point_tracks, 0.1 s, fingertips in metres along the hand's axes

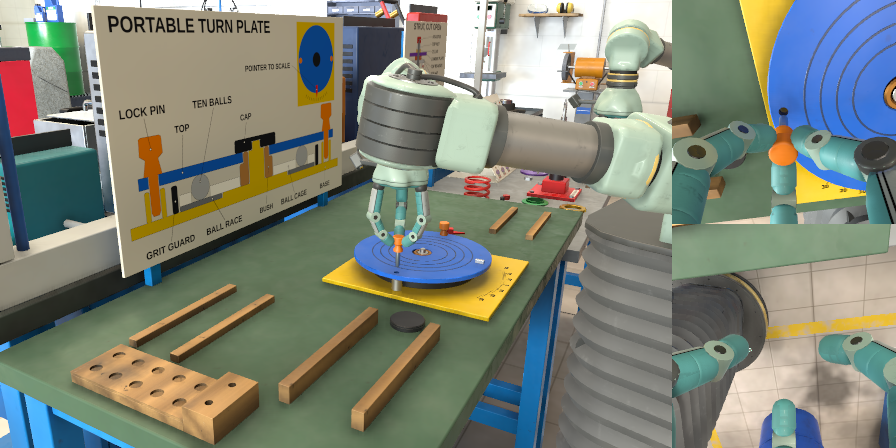R 598 -145 1272, 0 95 31, 92 -12 37, 54, tips 0 -35 147, 30 17 147, -30 17 147. L 103 20 962, -1 95 31, 18 -30 94, 14, tips 0 14 146, 13 -7 146, -14 -8 146. Base. Camera 424, 1 -95 -31
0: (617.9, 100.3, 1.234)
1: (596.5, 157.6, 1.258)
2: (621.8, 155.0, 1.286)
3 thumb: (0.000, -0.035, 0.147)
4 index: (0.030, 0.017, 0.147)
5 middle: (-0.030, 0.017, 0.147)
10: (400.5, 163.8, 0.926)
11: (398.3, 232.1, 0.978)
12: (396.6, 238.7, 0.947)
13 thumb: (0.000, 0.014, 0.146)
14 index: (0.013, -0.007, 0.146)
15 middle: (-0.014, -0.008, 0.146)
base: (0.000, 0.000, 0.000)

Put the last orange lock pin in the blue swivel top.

0: (617.9, 100.2, 1.234)
1: (596.5, 157.4, 1.257)
2: (621.9, 154.9, 1.285)
4 index: (0.031, 0.017, 0.147)
10: (400.1, 165.9, 0.926)
11: (397.7, 235.2, 0.973)
12: (396.7, 239.2, 0.954)
13 thumb: (0.000, 0.004, 0.141)
14 index: (-0.001, 0.001, 0.138)
15 middle: (0.000, 0.000, 0.138)
base: (0.000, 0.000, -0.001)
